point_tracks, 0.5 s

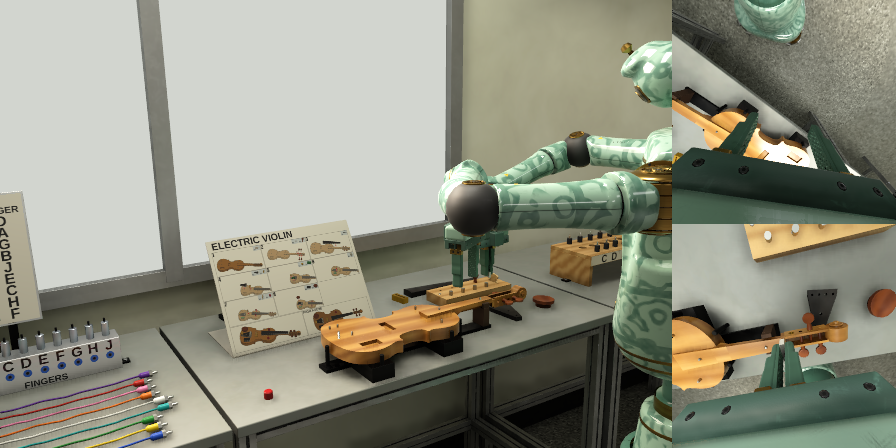R 405 124 1733, 4 97 23, 86 -15 49, 5. L 282 114 1405, 4 97 22, -57 21 -80, 70. Base. Camera 684, -3 -97 -23
0: (486.5, 225.8, 1.705)
1: (482.2, 270.1, 1.727)
2: (489.2, 268.4, 1.740)
10: (464.8, 221.5, 1.378)
11: (455.9, 281.0, 1.369)
12: (472.8, 269.8, 1.441)
base: (0.000, 0.000, 0.000)

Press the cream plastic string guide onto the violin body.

0: (486.6, 225.8, 1.705)
1: (483.0, 269.9, 1.728)
2: (488.7, 268.5, 1.738)
10: (442.1, 236.6, 1.512)
11: (439.1, 287.4, 1.526)
12: (445.1, 283.1, 1.555)
